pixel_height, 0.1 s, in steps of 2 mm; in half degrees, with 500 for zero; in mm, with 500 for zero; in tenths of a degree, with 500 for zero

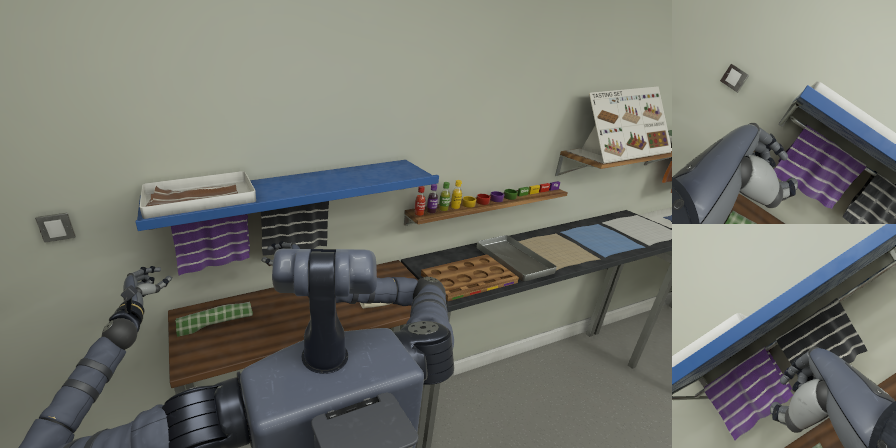R -207 637 1060, -93 15 33, 27 -31 91, 17, tips 14 25 124, 15 69 125, 6 44 74, -10 40 66, -21 39 59. L -487 636 953, 49 15 86, 80 30 -51, 16, tips 15 -25 124, 15 -69 125, 6 -44 74, -10 -40 66, -21 -39 59. Base. Camera 1816, 0 45 89, 100 1 0

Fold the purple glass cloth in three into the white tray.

R268258581500500500499t500501500i500500500m500500500r500500500l501500500 L162279582t500500500i500501500m500500500r500499499l500500500 B500500500
